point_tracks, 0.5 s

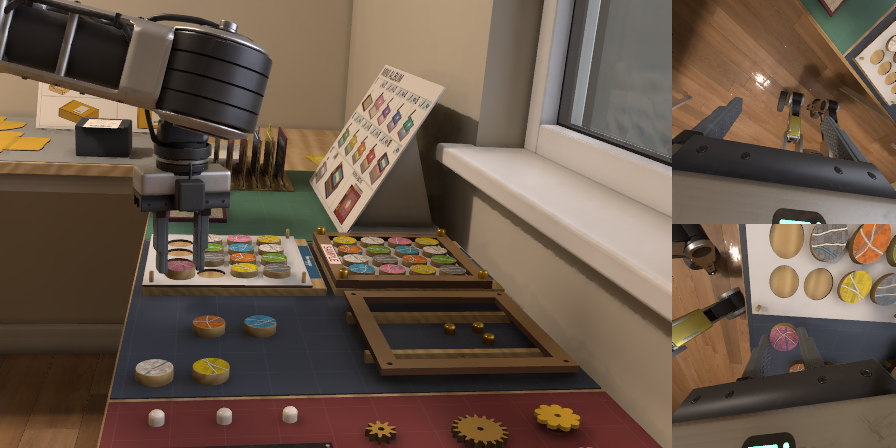R -198 47 986, -7 96 27, 89 -6 45, 36. L -466 -243 1232, -7 96 27, 62 26 -74, 110. Base. Camera 384, 7 -96 -27
0: (181.3, 167.5, 0.954)
1: (157.4, 261.8, 0.974)
2: (200.9, 258.3, 0.999)
10: (38.7, -8.9, 1.200)
11: (55.7, 74.4, 1.184)
12: (28.1, 65.5, 1.281)
base: (0.000, 0.000, 0.000)

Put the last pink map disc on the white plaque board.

0: (195.8, 163.1, 0.985)
1: (188.1, 258.2, 0.996)
2: (199.8, 247.8, 1.040)
10: (38.7, -9.0, 1.200)
11: (55.8, 74.4, 1.184)
12: (28.2, 65.4, 1.281)
